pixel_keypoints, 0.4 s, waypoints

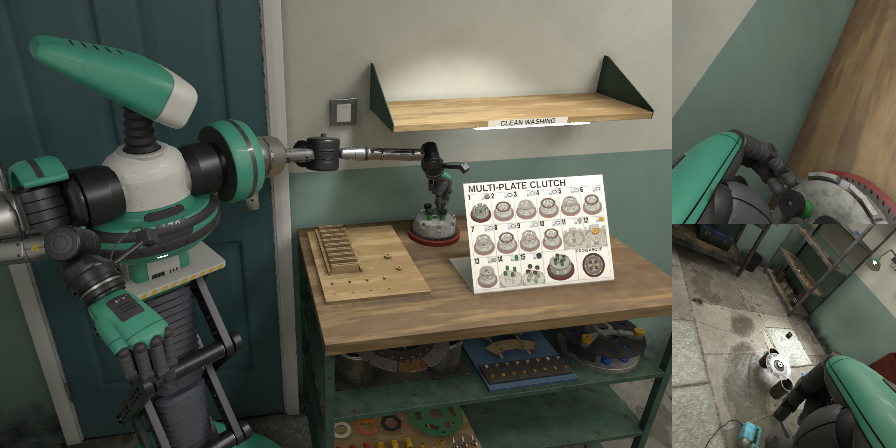R -251 218 740, 10 93 36, 80 14 -58, 5, tips 15 32 125, 16 61 126, 7 43 74, -10 40 66, -21 39 59. L 344 -68 1707, -1 89 45, -49 39 -78, 27, tips 15 -25 124, 24 -68 125, 6 -68 126, -10 -40 66, -21 -39 59. Base. Camera 801, 0 -90 -44

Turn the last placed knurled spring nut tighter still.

R304617500318722502331732498t500500500i501500500m500500500r500500500l500500500 L607417500601471502604465498t500496500i500504500m500506499r500500500l500500500 B500500500
